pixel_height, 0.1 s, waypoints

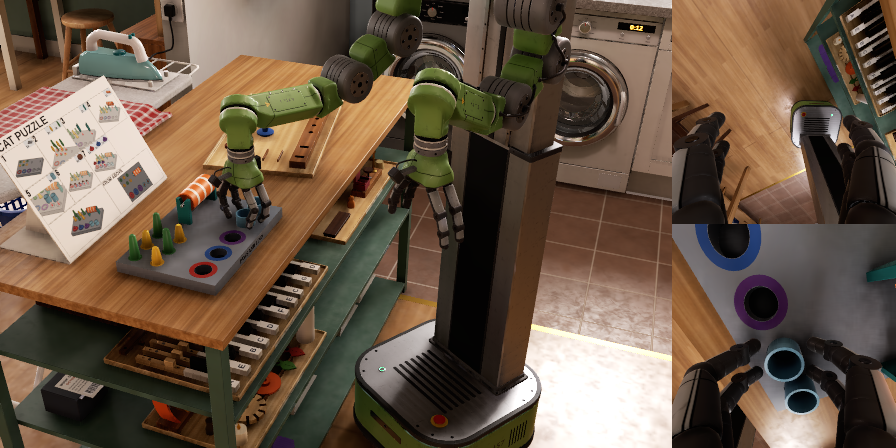R -205 966 1593, 0 100 2, -75 -1 66, 50, tips 18 -33 146, 18 33 146, -18 34 147, -18 -34 146. L 171 790 1286, 0 100 0, -58 0 82, 126, tips 18 74 147, 18 -74 147, -18 -74 147, -18 74 147. Base. Camera 1016, 0 53 85, 100 -1 0

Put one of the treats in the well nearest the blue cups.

R244213053498501500501t500500500i500500500m500500500 L424220226500500500500 B500499500
